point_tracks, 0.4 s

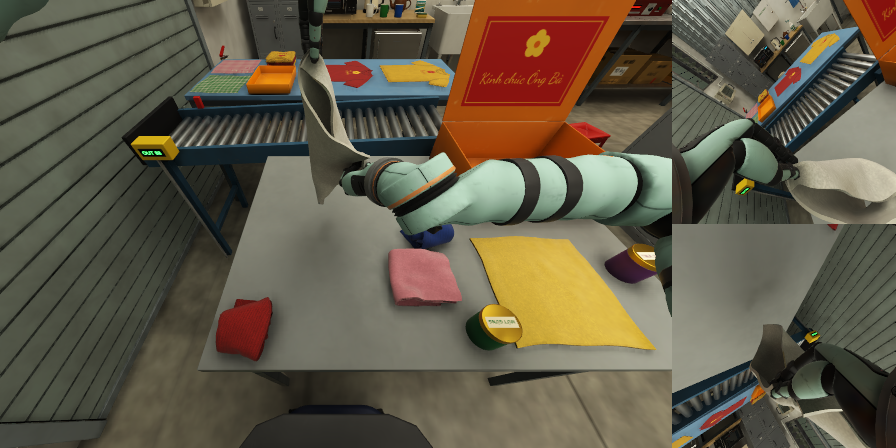R 56 -105 425, 25 -57 78, -90 17 41, 0, tips 11 36 105, 19 41 105, 3 44 106. L -31 -249 322, -1 60 80, 13 80 -59, 0, tips 11 -29 105, 18 -41 105, 3 -43 106. Base. Head 0 36. Camera 474, 0 -64 -77
0: (352.7, 198.7, 0.332)
1: (369.5, 166.1, 0.421)
2: (359.5, 169.0, 0.429)
3: (0.011, 0.036, 0.105)
4: (0.019, 0.041, 0.105)
5: (0.003, 0.044, 0.106)
10: (305.8, -97.5, 0.225)
11: (314.1, 51.0, 0.316)
12: (313.1, 46.2, 0.328)
13: (0.011, -0.029, 0.105)
14: (0.018, -0.041, 0.105)
15: (0.003, -0.043, 0.106)
base: (0.000, 0.000, 0.000)
head: (0.001, 0.621)

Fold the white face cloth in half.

0: (359.9, 192.4, 0.315)
1: (371.0, 160.6, 0.408)
2: (361.4, 165.8, 0.417)
3: (0.019, 0.079, 0.078)
4: (0.014, 0.015, 0.089)
5: (0.005, 0.027, 0.096)
10: (281.3, -86.5, 0.227)
11: (296.6, 58.1, 0.318)
12: (296.4, 53.1, 0.329)
13: (0.019, -0.073, 0.079)
14: (0.014, -0.014, 0.088)
15: (0.005, -0.027, 0.096)
